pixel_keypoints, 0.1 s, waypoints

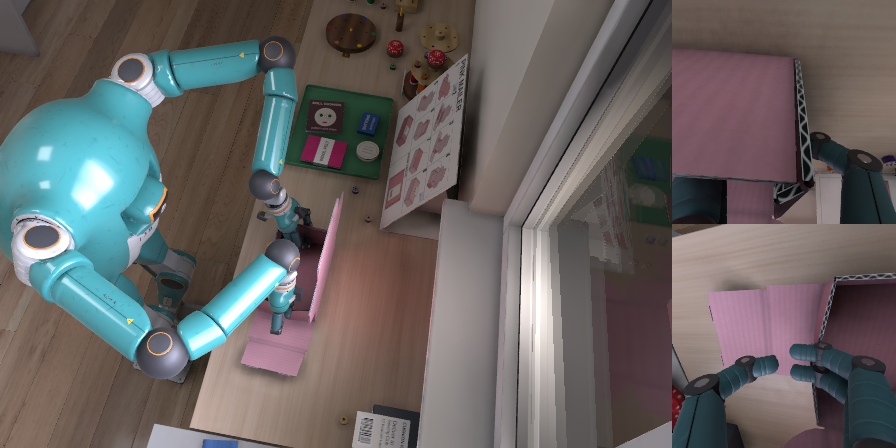R -127 226 1436, -7 68 73, 18 -71 68, 10, tips 0 -14 129, 12 14 131, -12 13 130. L -73 38 1597, 39 55 74, 21 -84 50, 4, tips 0 12 128, 12 -10 130, -12 -10 128. Base. Camera 2234, 3 -51 -86

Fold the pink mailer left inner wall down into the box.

R445599507442656503446636507t500501499i500504503m500503503 L447483505472517500471525502t500492495i500506496m500505498 B500500500
